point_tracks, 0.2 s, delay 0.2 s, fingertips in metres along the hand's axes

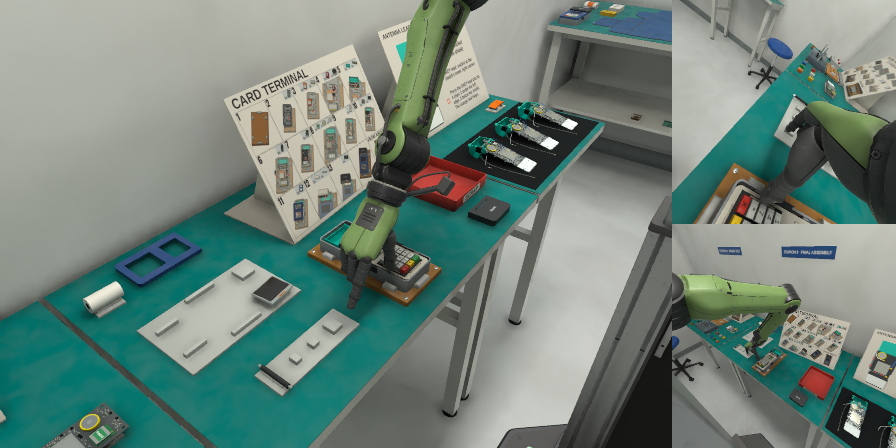R 57 97 866, 2 81 59, -60 48 -64, 69, tips 17 -11 123, 16 102 125, 6 44 74, -10 40 66. Base. Camera 1443, 0 -82 -57
0: (371.1, 222.8, 0.796)
1: (384.5, 267.7, 0.894)
2: (354.0, 297.4, 0.838)
3 thumb: (0.017, -0.011, 0.123)
4 index: (0.016, 0.102, 0.125)
5 middle: (0.006, 0.044, 0.074)
6 ring: (-0.010, 0.040, 0.066)
base: (0.000, 0.000, 0.000)

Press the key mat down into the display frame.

0: (370.9, 223.1, 0.797)
1: (384.7, 267.5, 0.896)
2: (354.4, 297.8, 0.839)
3 thumb: (0.015, -0.012, 0.123)
4 index: (0.016, 0.105, 0.124)
